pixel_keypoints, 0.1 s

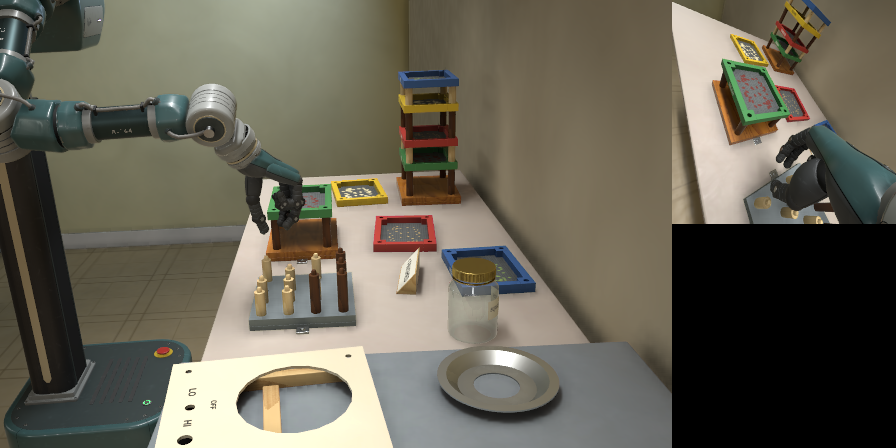R -103 -2 1108, 3 94 33, 79 -22 58, 23, tips 15 28 124, 23 66 125, 7 66 125, -10 40 66, -22 39 60. Base. Camera 469, -4 -94 -33

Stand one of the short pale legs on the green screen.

R421416479417527477439516484t500500500i500500500m500500500r500500499l500500500 B500500500
